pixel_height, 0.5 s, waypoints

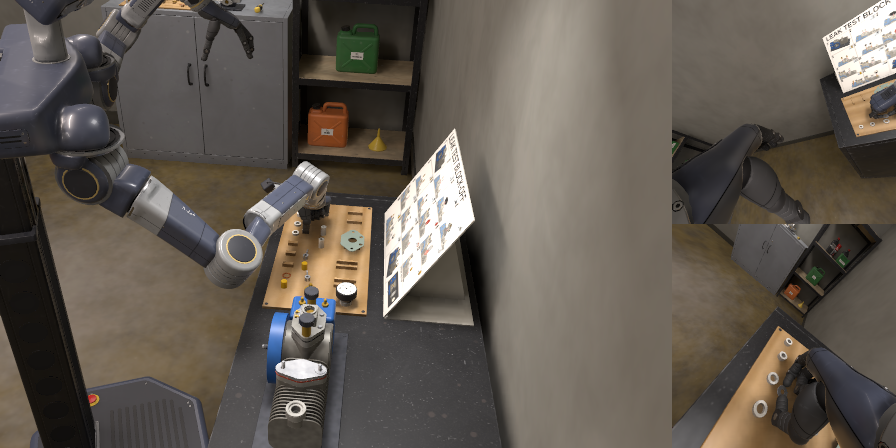R -36 892 1344, 0 100 0, 8 0 100, 5, tips 18 32 106, 18 60 107, 7 44 68, -10 40 61, -21 40 55. L -259 528 1594, 0 100 0, -95 0 -32, 96, tips 15 12 123, 21 -106 124, 4 -106 125, -13 -107 122, -28 -104 102. Base. Camera 887, 2 55 84, 100 -4 0

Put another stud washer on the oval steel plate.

R306223026499505500496t500502499i501496499m500500498r499502498l500501499 L226054359 B500500500
